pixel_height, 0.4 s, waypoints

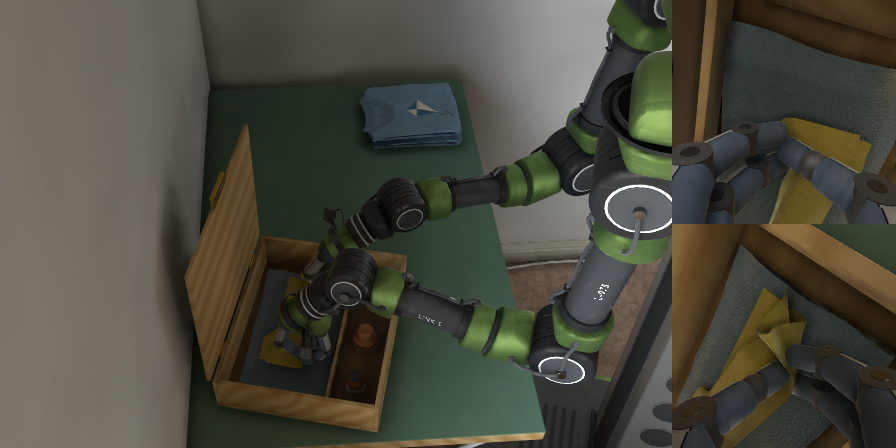R -53 1291 999, -43 90 -1, 80 39 45, 0, tips 0 -5 143, 12 9 144, -12 8 146. L -77 1297 844, -7 100 0, -100 -7 5, 0, tips 0 4 141, 12 -6 143, -12 0 147. Base. Camera 1349, -1 75 66, 100 1 0

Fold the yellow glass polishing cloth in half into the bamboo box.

R316282054499501492536t500475503i500518503m500520501 L301353050500500500525t500521504i500483504m500483499 B500500500
